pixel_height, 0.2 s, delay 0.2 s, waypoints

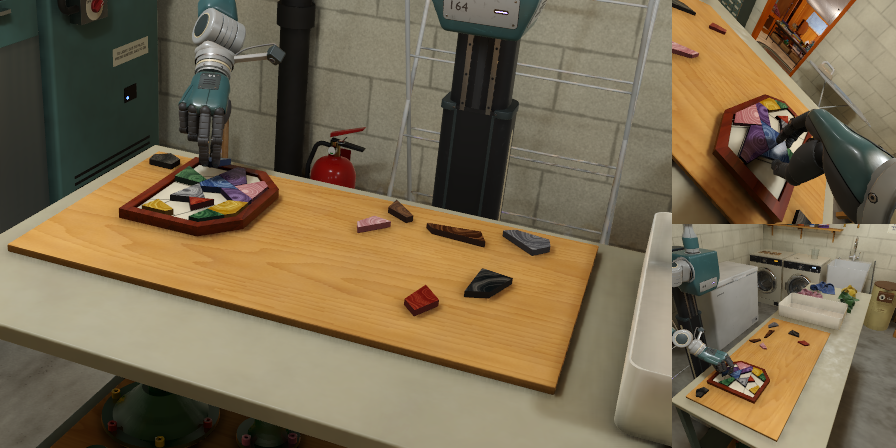R -163 594 1474, -1 97 -23, -4 -23 -97, 25, tips 15 27 124, 24 66 125, 6 67 125, -10 42 60, -21 40 55. Base. Camera 656, 3 43 90, 100 -7 0

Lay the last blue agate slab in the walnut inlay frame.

R211156062500500500485t500504499i499498499m500498499r500500500l500500499 B500501500
